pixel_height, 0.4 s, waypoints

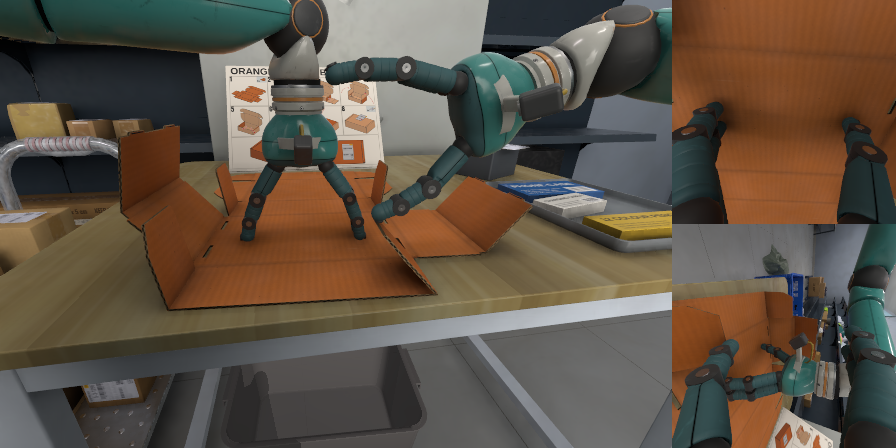R 33 45 296, -93 36 -10, -36 -93 -5, 119, tips 0 -62 150, 12 74 147, -12 74 147. L -43 160 383, 0 100 2, -99 1 -10, 126, tips 0 75 146, 12 -74 147, -12 -74 146. Base. Head -6 22. Camera 176, 0 37 93, 100 0 0

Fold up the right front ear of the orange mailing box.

R360181102498500516508t500480493m500500500 L303237002499500499491t500486504i500510503m500500500 B500500500
